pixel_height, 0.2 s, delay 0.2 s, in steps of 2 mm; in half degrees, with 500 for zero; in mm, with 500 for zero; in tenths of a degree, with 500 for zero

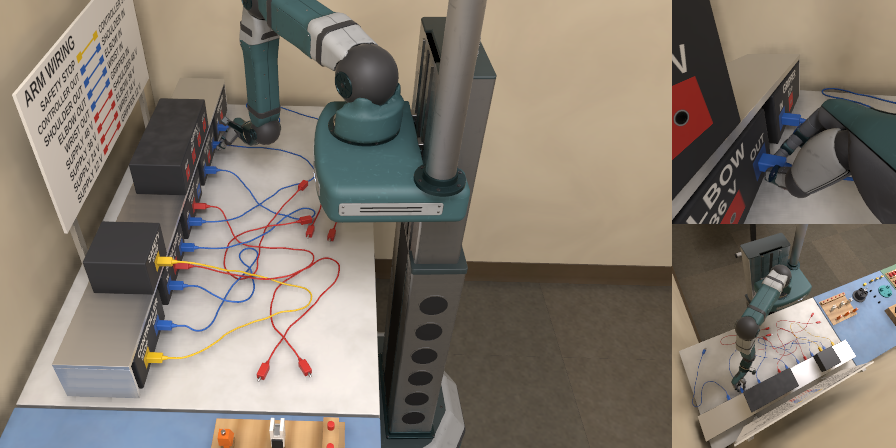R -312 978 1444, -70 71 8, 8 -3 100, 2, tips 16 35 124, 16 59 125, 7 45 62. Base. Camera 1814, 1 66 75, 100 -1 0

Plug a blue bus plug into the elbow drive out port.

R220143418500500500501t500498500i500502500m500500500 B500500499
